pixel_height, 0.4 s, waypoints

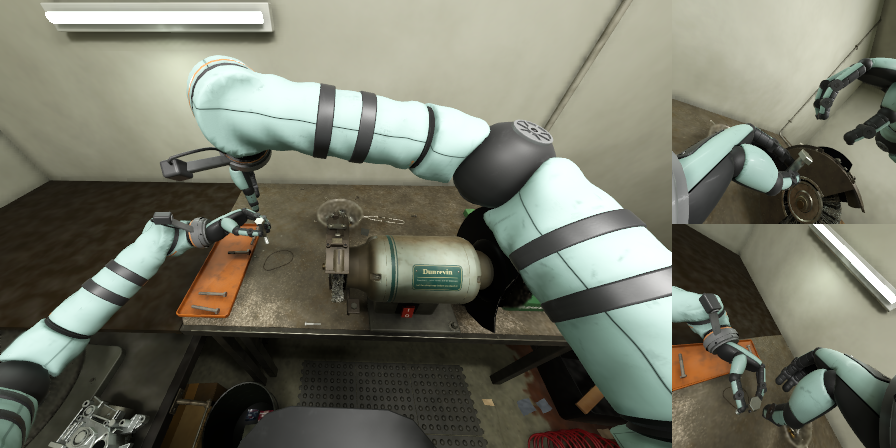R -151 244 328, 0 100 1, -41 0 91, 28, tips 13 19 105, 18 59 105, 3 60 106. L -155 326 332, 89 0 -45, -45 2 -89, 5, tips 13 -31 104, 18 -48 105, 4 -49 104. Base. Head 2 40. Camera 551, 0 68 73, 100 0 0

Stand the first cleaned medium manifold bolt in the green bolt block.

R252201301501503499501t500500500i500500500m500501500 L260229225500500500495t502486495i499509496m500504498 B500500500
